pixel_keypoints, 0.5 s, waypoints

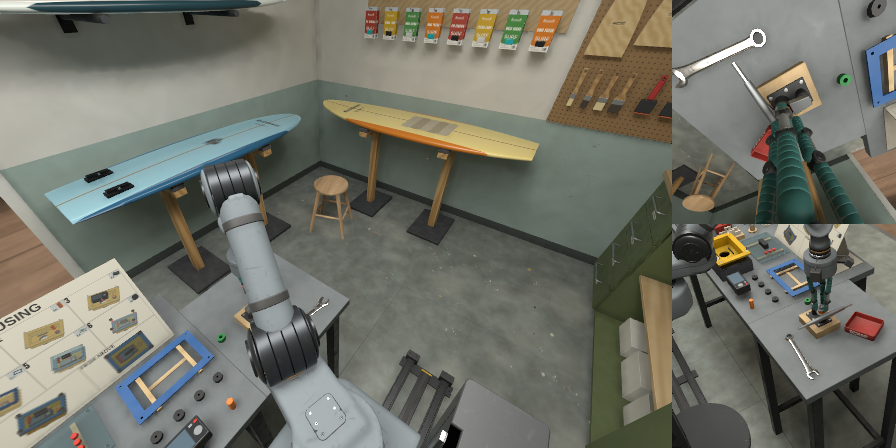R -255 229 908, 0 78 63, -39 58 -72, 24. Base. Camera 853, 0 -78 -63

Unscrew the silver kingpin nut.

R414567499423598495419610505 B500500500
